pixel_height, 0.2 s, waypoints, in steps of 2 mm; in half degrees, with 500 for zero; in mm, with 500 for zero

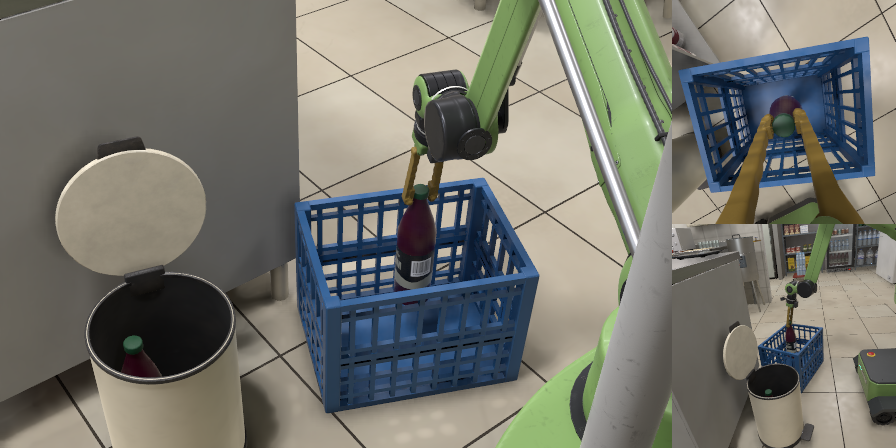R 169 1072 1342, -6 98 19, 96 0 27, 29. Camera 1457, 1 65 76, 100 -1 0

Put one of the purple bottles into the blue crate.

R416225153500494500471
